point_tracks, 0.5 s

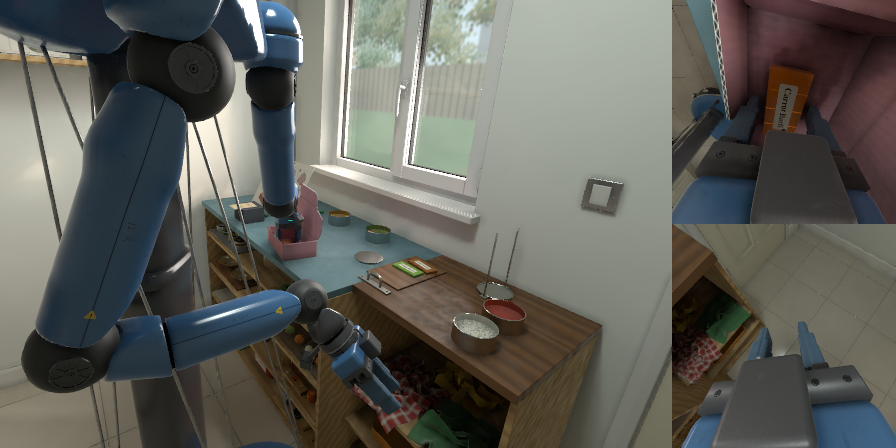R 94 299 630, 65 75 9, -14 24 -96, 39. L -194 79 1467, -5 94 33, 91 -9 41, 68. Base. Camera 1416, 5 -94 -33
0: (344.3, 344.3, 0.619)
1: (388.9, 382.5, 0.659)
2: (388.9, 406.0, 0.602)
10: (287.6, 214.4, 1.427)
11: (297.6, 241.1, 1.485)
12: (276.8, 243.6, 1.449)
base: (0.000, 0.000, 0.000)

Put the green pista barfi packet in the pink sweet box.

0: (344.4, 344.5, 0.619)
1: (388.9, 382.7, 0.658)
2: (389.0, 406.2, 0.601)
10: (284.2, 194.2, 1.397)
11: (294.6, 222.2, 1.455)
12: (273.3, 224.4, 1.419)
